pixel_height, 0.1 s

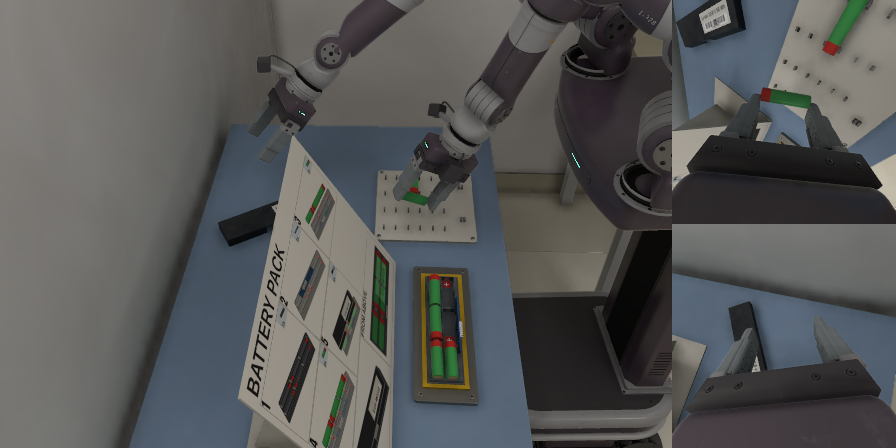R -175 779 1026, -65 73 -23, -33 0 94, 78. L 114 817 899, -49 87 -5, 86 50 14, 64. Camera 896, -3 70 71, 100 4 0

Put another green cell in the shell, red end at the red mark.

R260141116 L422209080475542501491
